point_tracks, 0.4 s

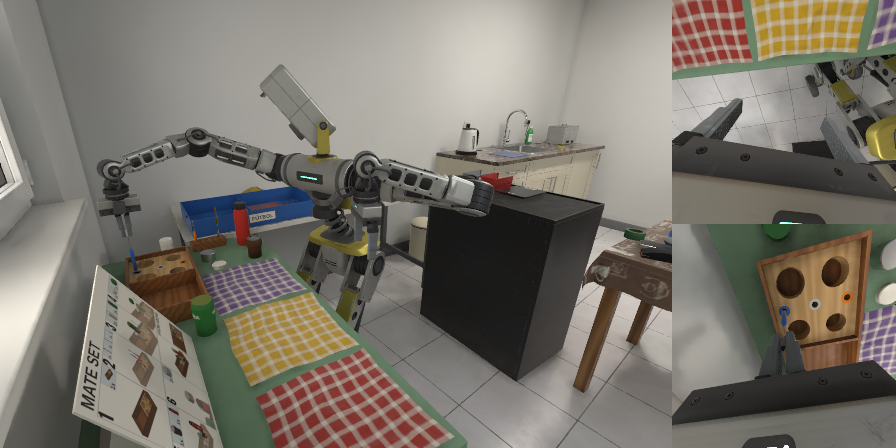R -690 29 1077, 1 94 35, 85 -19 49, 7. L 74 55 849, 1 94 35, -21 -34 92, 110. Base. Camera 592, -1 -94 -35
0: (116.9, 196.7, 1.035)
1: (120.9, 232.6, 1.070)
2: (130.4, 230.9, 1.083)
10: (364.8, 199.7, 0.807)
11: (356.9, 234.9, 0.908)
12: (371.4, 254.8, 0.789)
base: (0.000, 0.000, 0.000)

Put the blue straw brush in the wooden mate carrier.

0: (117.5, 198.1, 1.037)
1: (121.4, 233.9, 1.073)
2: (131.0, 232.2, 1.086)
10: (364.8, 199.7, 0.807)
11: (357.0, 234.9, 0.909)
12: (371.5, 254.8, 0.789)
